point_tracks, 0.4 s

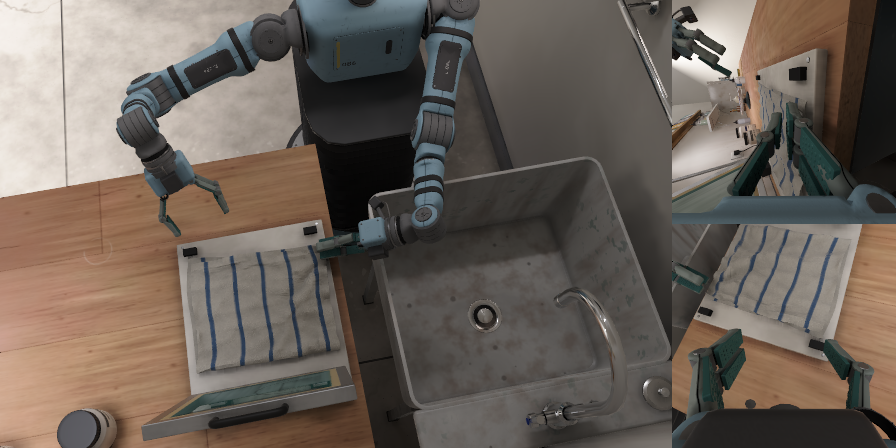R -284 -12 1242, 37 73 57, -87 49 -6, 99. L -23 50 1285, -91 21 36, 41 28 87, 5. Camera 1276, -1 -35 -94
0: (168.5, 172.5, 1.173)
1: (224.2, 203.4, 1.245)
2: (173.8, 231.3, 1.238)
10: (376.4, 234.7, 1.242)
11: (326.9, 247.7, 1.296)
12: (322.0, 244.8, 1.274)

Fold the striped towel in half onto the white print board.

0: (168.5, 172.3, 1.173)
1: (224.2, 203.3, 1.245)
2: (173.8, 231.1, 1.238)
10: (398.5, 224.1, 1.211)
11: (349.8, 238.9, 1.278)
12: (339.9, 234.1, 1.232)
